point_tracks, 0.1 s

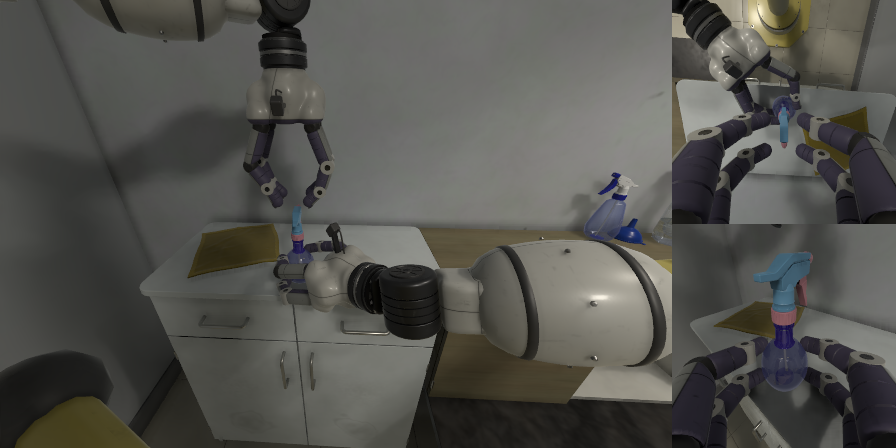R -92 106 635, -60 -2 80, 77 -29 57, 51, tips 30 -38 234, 29 39 234, -29 45 234, -29 -44 234. L -94 -70 553, 0 89 45, -100 0 0, 42, tips 30 33 234, 29 -34 234, -29 -34 234, -29 34 235. Camera 431, 0 -89 -45
0: (325.8, 272.0, 0.539)
1: (287.3, 269.1, 0.615)
2: (310.7, 258.6, 0.655)
3: (0.030, -0.038, 0.234)
4: (0.029, 0.039, 0.234)
5: (-0.029, 0.045, 0.234)
6: (-0.029, -0.044, 0.234)
10: (289.1, 136.1, 0.499)
11: (279.7, 192.0, 0.553)
12: (307.3, 191.9, 0.553)
13: (0.030, 0.033, 0.234)
14: (0.029, -0.034, 0.234)
15: (-0.029, -0.034, 0.234)
16: (-0.029, 0.034, 0.235)

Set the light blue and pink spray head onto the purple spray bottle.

0: (325.9, 273.1, 0.540)
1: (290.0, 268.9, 0.620)
2: (308.5, 260.6, 0.652)
3: (0.029, -0.026, 0.231)
4: (0.029, 0.023, 0.229)
5: (-0.029, 0.027, 0.229)
6: (-0.029, -0.026, 0.229)
13: (0.030, 0.034, 0.235)
16: (-0.029, 0.034, 0.234)
